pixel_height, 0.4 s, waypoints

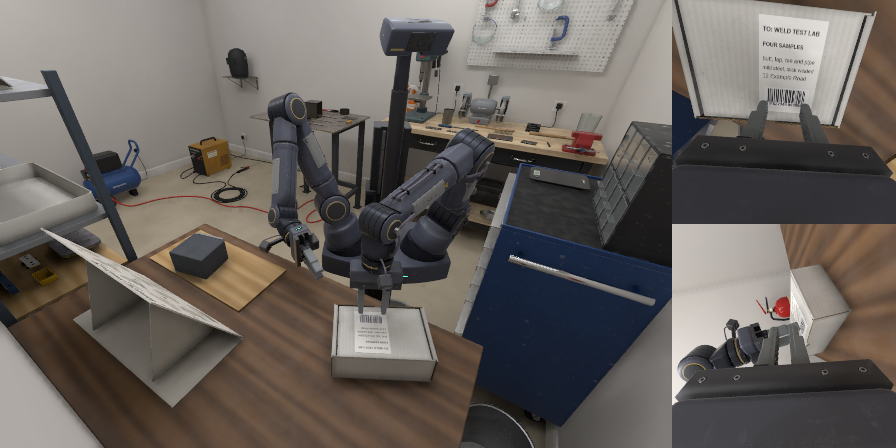R -40 500 568, 50 20 -84, -3 98 21, 13. L 91 540 489, 0 100 -8, -100 0 4, 42. Base. Camera 640, 1 53 85, 100 -1 0

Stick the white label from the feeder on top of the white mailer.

R317271140500500500537 L398292139500500500518 B500500500
